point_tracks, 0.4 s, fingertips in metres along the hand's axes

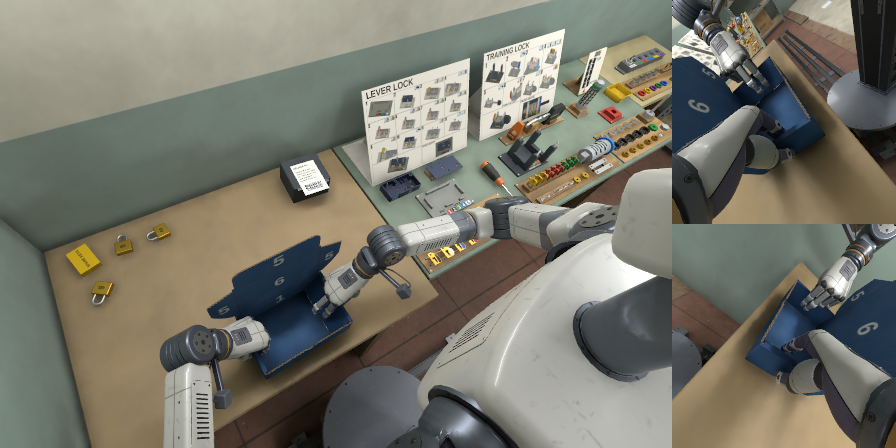R 8 202 934, -12 52 85, -83 41 -37, 41, tips 17 44 123, 23 94 128, 2 104 128, -11 37 59, -22 37 54. L -189 295 850, -12 52 85, -85 39 -36, 6, tips 15 -38 126, 22 -59 127, 7 -59 130, -9 -38 57, -21 -38 55. Base. Camera 934, 12 -52 -84
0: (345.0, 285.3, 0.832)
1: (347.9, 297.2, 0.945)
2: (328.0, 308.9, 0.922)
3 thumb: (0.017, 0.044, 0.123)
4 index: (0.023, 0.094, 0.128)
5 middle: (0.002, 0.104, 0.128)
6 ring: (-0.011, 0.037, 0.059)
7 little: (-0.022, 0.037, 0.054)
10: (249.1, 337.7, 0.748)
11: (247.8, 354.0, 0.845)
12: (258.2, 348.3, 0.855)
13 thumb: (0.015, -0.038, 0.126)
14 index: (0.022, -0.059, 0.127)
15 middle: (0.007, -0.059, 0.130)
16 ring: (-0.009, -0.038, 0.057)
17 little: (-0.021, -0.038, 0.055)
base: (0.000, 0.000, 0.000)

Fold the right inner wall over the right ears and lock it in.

0: (349.9, 281.4, 0.832)
1: (344.6, 298.8, 0.937)
2: (330.0, 306.7, 0.916)
3 thumb: (0.019, 0.054, 0.119)
4 index: (0.023, 0.093, 0.128)
6 ring: (-0.012, 0.036, 0.058)
7 little: (-0.020, 0.037, 0.055)
10: (249.1, 337.7, 0.750)
11: (249.1, 353.4, 0.848)
12: (257.1, 348.9, 0.855)
13 thumb: (0.016, -0.047, 0.123)
14 index: (0.022, -0.057, 0.126)
15 middle: (0.007, -0.055, 0.129)
